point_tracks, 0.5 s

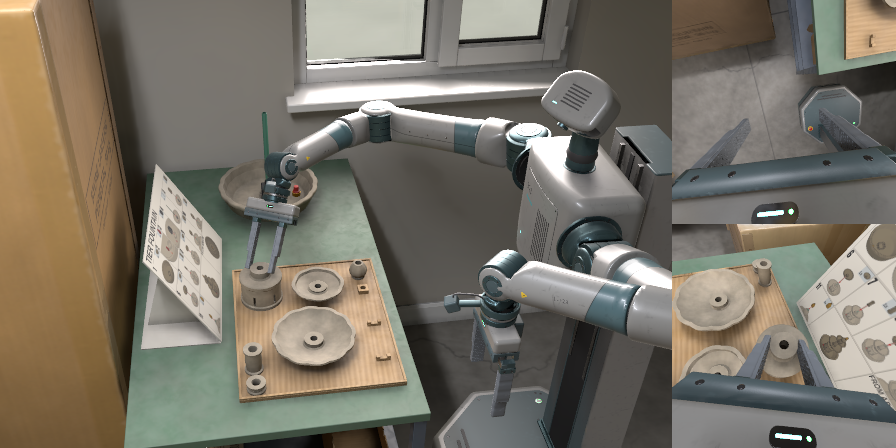R -190 106 1942, -21 98 -5, -95 -19 26, 50. L 285 298 1460, 0 81 58, -12 -58 81, 128. Base. Camera 1321, 0 -82 -58
0: (269.5, 218.7, 1.948)
1: (272.2, 268.2, 1.933)
2: (246.6, 262.6, 1.950)
10: (493.9, 334.3, 1.390)
11: (475.6, 352.9, 1.519)
12: (497.7, 411.1, 1.400)
base: (0.000, 0.000, 0.000)

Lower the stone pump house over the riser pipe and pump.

0: (269.4, 195.7, 1.934)
1: (269.3, 244.9, 1.920)
2: (247.6, 240.0, 1.937)
10: (493.7, 334.3, 1.390)
11: (475.4, 352.9, 1.520)
12: (497.5, 411.0, 1.400)
